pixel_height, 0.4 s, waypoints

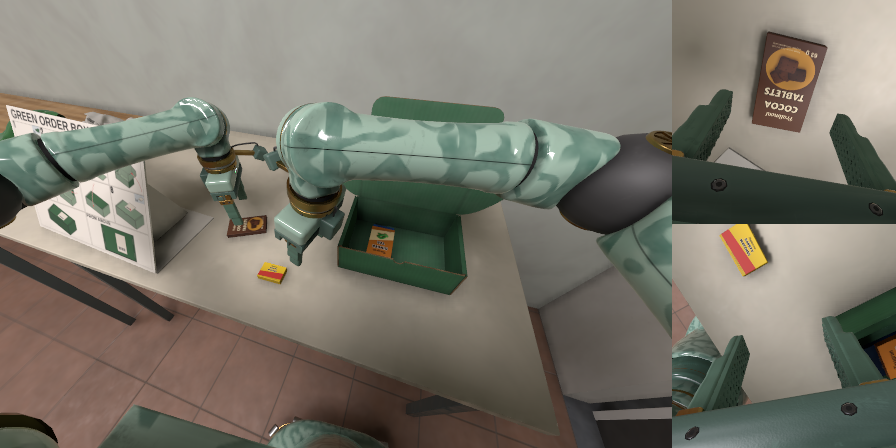R -49 323 242, -15 98 12, 52 -2 85, 62. L -241 389 406, 0 100 0, 16 0 -99, 82. Base. Head 12 48. Camera 464, 0 74 67, 100 0 0

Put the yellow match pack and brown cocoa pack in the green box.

R271257075497469503500 L239206075500500500500 B500500500
